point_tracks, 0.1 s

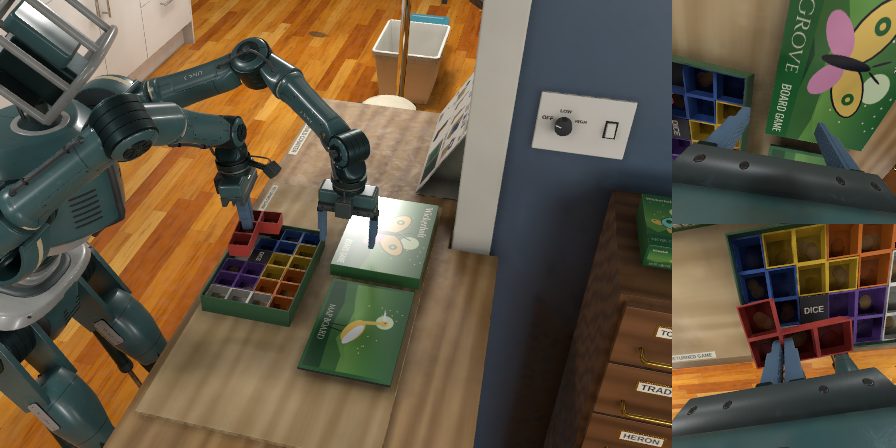R -181 -5 1556, 13 82 56, -15 57 -80, 4. L 23 28 1533, -1 81 58, 97 16 -20, 90. Base. Camera 992, 1 -81 -58
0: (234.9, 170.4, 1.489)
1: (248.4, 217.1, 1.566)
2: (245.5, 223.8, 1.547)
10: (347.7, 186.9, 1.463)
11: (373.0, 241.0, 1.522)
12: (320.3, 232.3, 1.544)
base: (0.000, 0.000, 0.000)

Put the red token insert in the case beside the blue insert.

0: (236.8, 167.6, 1.500)
1: (250.0, 214.9, 1.574)
2: (246.7, 220.3, 1.558)
10: (347.8, 187.0, 1.463)
11: (373.1, 241.2, 1.522)
12: (320.4, 232.4, 1.544)
